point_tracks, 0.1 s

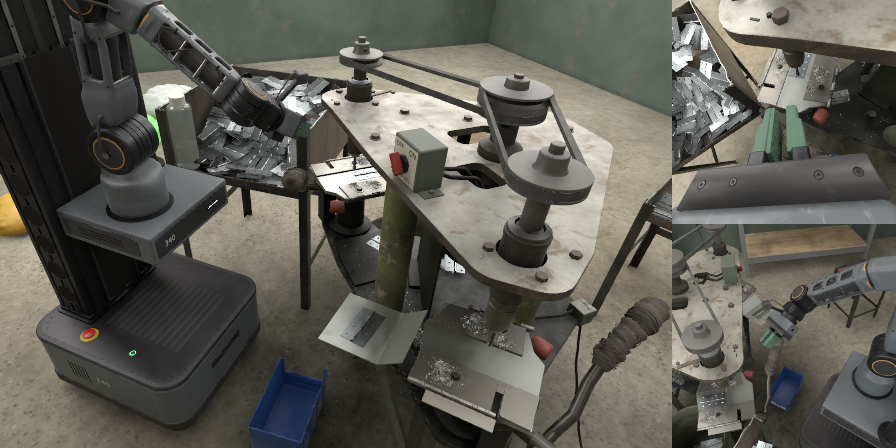R -81 -224 1060, 53 8 85, 73 47 -50, 10. Camera 1267, 3 -81 -59
0: (266.7, 111.8, 0.958)
1: (296.0, 124.4, 1.067)
2: (304.8, 129.1, 1.053)

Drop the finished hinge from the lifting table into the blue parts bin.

0: (268.0, 108.2, 0.990)
1: (299.8, 128.5, 1.091)
2: (305.0, 131.2, 1.079)
